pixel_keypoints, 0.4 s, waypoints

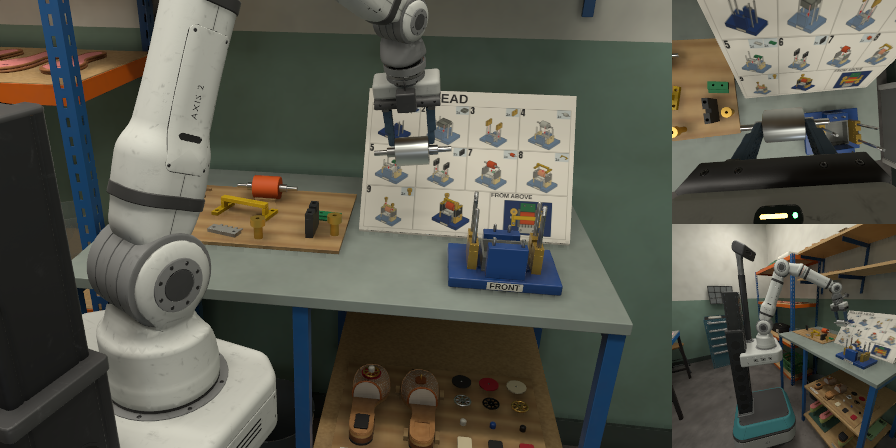R 136 -157 1126, 16 75 65, 98 -4 -20, 60. Base. Camera 547, 1 -91 -41

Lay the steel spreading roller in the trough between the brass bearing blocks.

R674306421644396430686399434 B500500500
